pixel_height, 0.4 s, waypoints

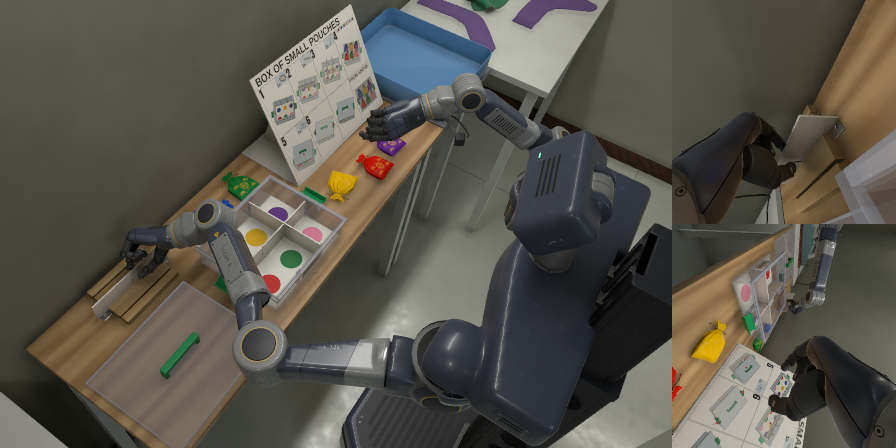R 159 893 968, -64 57 51, -62 0 -78, 25, tips 15 19 124, 15 74 125, 6 44 74, -10 40 66, -22 39 60. L -340 1033 637, -43 76 -48, 84 13 -53, 6, tips 15 -32 124, 15 -62 125, 6 -44 74, -10 -40 66, -21 -39 60. Base. Camera 1086, 7 79 60, 100 -9 0

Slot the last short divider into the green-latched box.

R370127193500500500499t500500500i500500500m500500500r500500500l500500500 L136268053500500500494t500494500i501506500m500500500r500500500l501500499 B500500500
